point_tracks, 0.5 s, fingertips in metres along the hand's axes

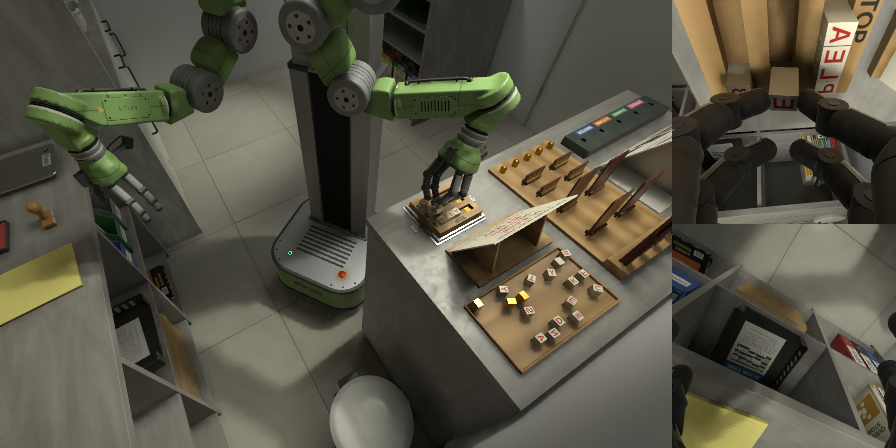R -499 -54 833, 4 60 80, 89 34 -30, 126, tips 18 -74 147, 18 74 147, -18 74 147, -18 -74 147. L 246 -65 845, -32 78 54, 49 62 -61, 15, tips 18 15 147, 18 -16 147, -18 -12 146, -18 12 146. Base. Camera 736, -4 -60 -80
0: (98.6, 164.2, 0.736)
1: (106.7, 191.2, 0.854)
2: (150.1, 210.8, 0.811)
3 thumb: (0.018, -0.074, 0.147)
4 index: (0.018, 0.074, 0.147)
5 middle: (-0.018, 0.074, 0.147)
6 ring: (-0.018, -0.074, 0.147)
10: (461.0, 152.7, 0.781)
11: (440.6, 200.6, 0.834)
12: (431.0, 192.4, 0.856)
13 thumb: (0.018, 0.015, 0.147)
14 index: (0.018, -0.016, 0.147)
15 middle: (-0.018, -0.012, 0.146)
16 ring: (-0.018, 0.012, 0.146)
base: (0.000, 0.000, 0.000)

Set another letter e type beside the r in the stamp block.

0: (98.7, 164.1, 0.736)
1: (106.7, 191.2, 0.854)
2: (150.1, 210.7, 0.811)
10: (460.0, 158.1, 0.794)
11: (437.4, 202.9, 0.853)
12: (432.0, 198.1, 0.865)
13 thumb: (0.018, 0.011, 0.146)
14 index: (0.018, -0.010, 0.145)
15 middle: (-0.018, -0.011, 0.145)
16 ring: (-0.018, 0.011, 0.146)
